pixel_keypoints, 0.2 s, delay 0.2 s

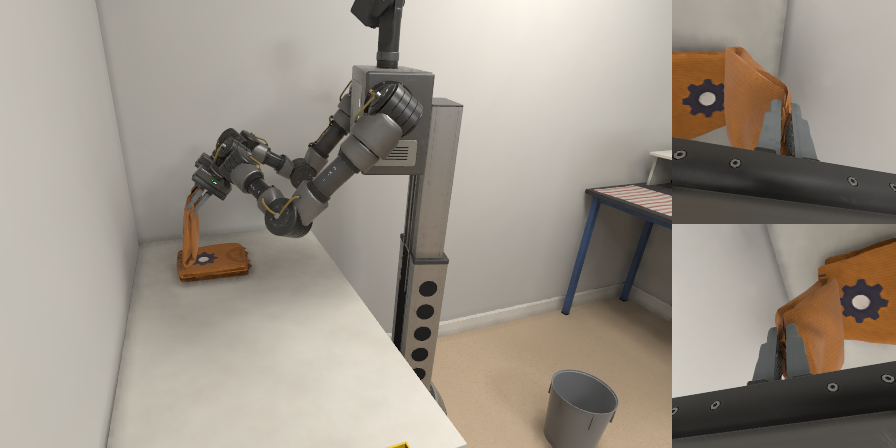R -473 -113 1422, -64 75 15, 73 54 43, 7. L -436 -53 1284, -65 75 15, -73 -54 -43, 8. Base. Camera 730, 2 -92 -39

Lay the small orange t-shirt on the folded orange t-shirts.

R371409509348449507353452505 L373428511348471509352475506 B500500500
